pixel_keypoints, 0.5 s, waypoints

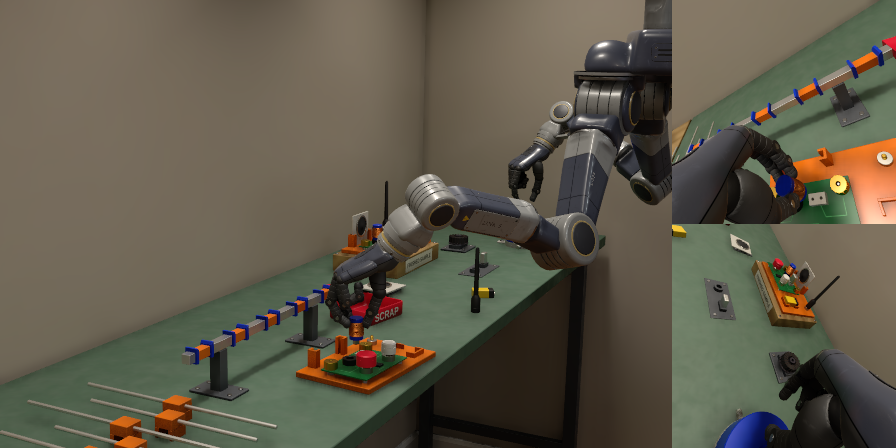R 498 -71 2472, -1 98 19, -95 5 -30, 17, tips 15 25 124, 15 70 126, 6 43 74, -10 40 66, -21 39 59. L 36 156 1535, -2 97 23, 97 8 -22, 13, tips 15 -34 124, 25 -60 125, 7 -64 125, -10 -43 56, -22 -42 51. Base. Camera 533, 1 -98 -19

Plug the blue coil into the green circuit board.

R689391500692458500681459501t500500500i500501500m500500500r500500499l500500500 L517550487521658487509656486t503473489i496513496m499514494r500501500l500500500 B500500500
